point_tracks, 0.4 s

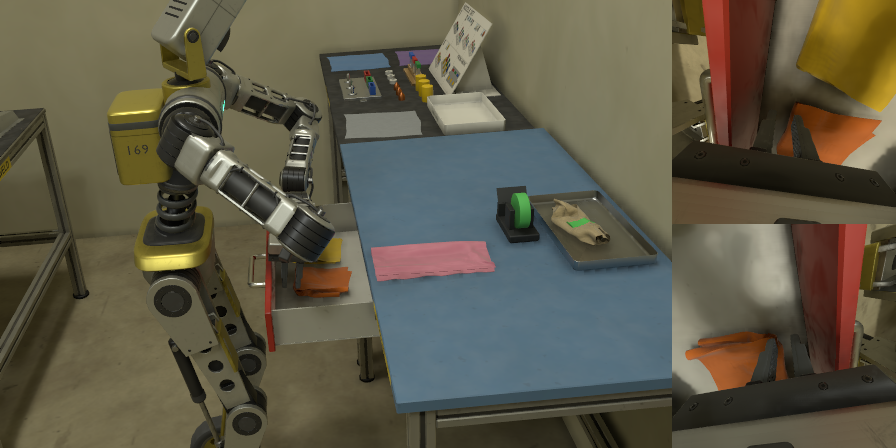R -104 135 1801, -7 84 54, -100 -3 -9, 20. L -109 91 1886, -5 94 34, 100 2 9, 23. Base. Camera 1713, -6 -90 -44
0: (292.6, 238.3, 1.736)
1: (299.0, 281.0, 1.803)
2: (281.8, 280.7, 1.799)
10: (292.2, 214.0, 1.845)
11: (299.2, 260.5, 1.887)
12: (281.8, 260.1, 1.884)
base: (0.000, 0.000, 0.000)

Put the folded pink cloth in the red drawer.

0: (292.5, 234.9, 1.733)
1: (298.8, 277.9, 1.799)
2: (281.6, 277.5, 1.796)
10: (291.4, 211.3, 1.841)
11: (298.5, 257.9, 1.884)
12: (281.1, 257.6, 1.880)
